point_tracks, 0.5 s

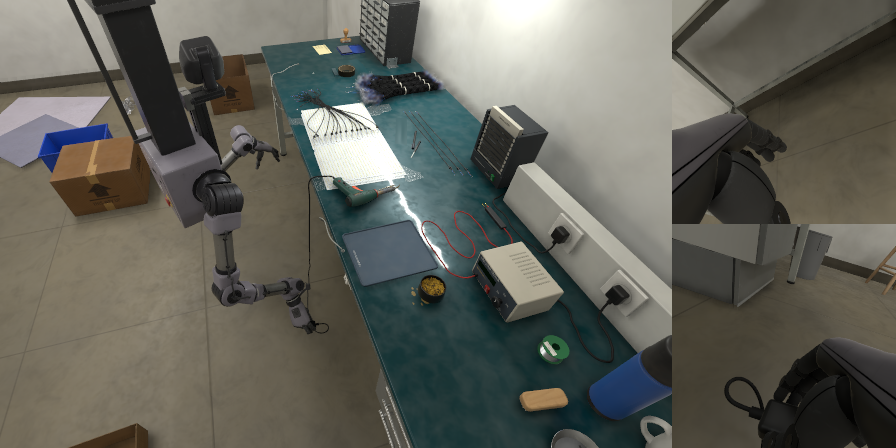R -109 448 1627, 34 57 75, 22 72 -66, 30, tips 14 24 124, 22 69 125, 5 69 125, -12 41 57, -27 39 52. L -348 -310 1845, 0 68 73, -80 44 -41, 96, tips 15 12 123, 26 -105 124, 5 -106 125, -16 -106 122, -40 -102 103. Base. Camera 1603, 0 -68 -73
0: (299.7, 312.5, 1.538)
1: (309.6, 318.0, 1.644)
2: (311.6, 328.0, 1.611)
3: (0.014, 0.024, 0.124)
4: (0.022, 0.069, 0.125)
5: (0.005, 0.069, 0.125)
6: (-0.012, 0.041, 0.057)
7: (-0.027, 0.039, 0.052)
10: (263.1, 142.0, 1.757)
11: (256.3, 166.2, 1.821)
12: (276.4, 157.8, 1.869)
13: (0.015, 0.012, 0.123)
14: (0.026, -0.105, 0.124)
15: (0.005, -0.106, 0.125)
16: (-0.016, -0.106, 0.122)
17: (-0.040, -0.102, 0.103)
base: (0.000, 0.000, 0.000)

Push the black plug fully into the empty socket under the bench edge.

0: (291.3, 311.1, 1.492)
1: (310.7, 313.5, 1.583)
2: (312.3, 320.7, 1.560)
3: (0.019, 0.060, 0.110)
4: (0.020, 0.050, 0.119)
5: (0.005, 0.050, 0.117)
6: (-0.012, 0.043, 0.056)
7: (-0.027, 0.040, 0.051)
10: (263.3, 141.9, 1.757)
11: (256.5, 166.1, 1.821)
12: (276.6, 157.7, 1.869)
